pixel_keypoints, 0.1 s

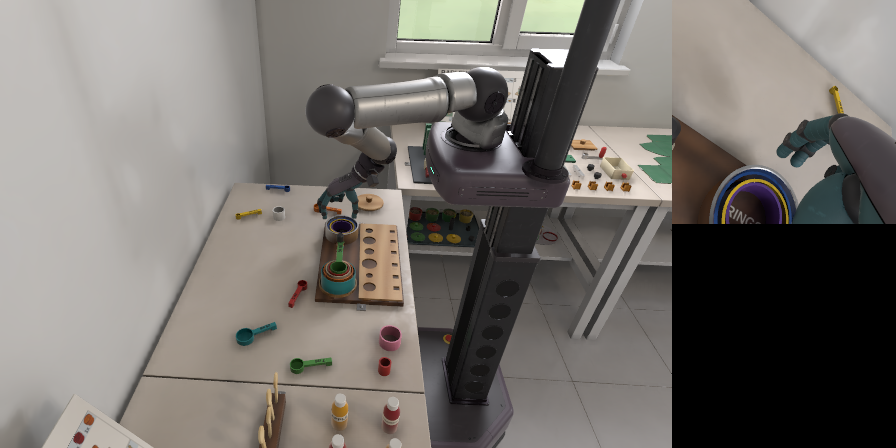R 10 -30 1307, -2 81 59, -100 -4 2, 71, tips 15 4 125, 24 90 125, 6 90 125, -10 40 66, -22 39 59. Base. Camera 845, 2 -81 -59

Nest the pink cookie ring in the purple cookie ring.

R500426483517480484483478484t500500500i500500500m500500500r500500500l500500500 B500500500
